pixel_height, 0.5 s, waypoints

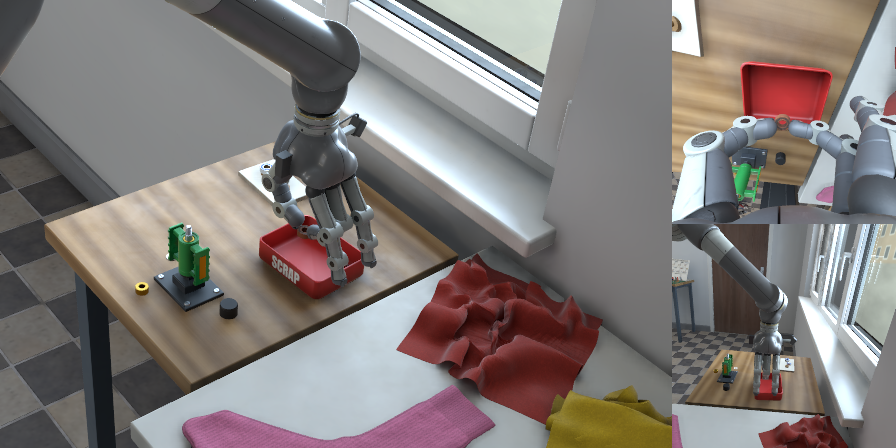R 35 932 1209, -1 100 0, 72 1 -70, 14, tips 0 -21 158, 30 95 176, 0 16 160, -30 96 176. Base. Camera 1007, 5 60 80, 100 -8 0

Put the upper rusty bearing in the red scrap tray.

R308231070501505499486t500505497i500500500m500492496r500499500 B500500500
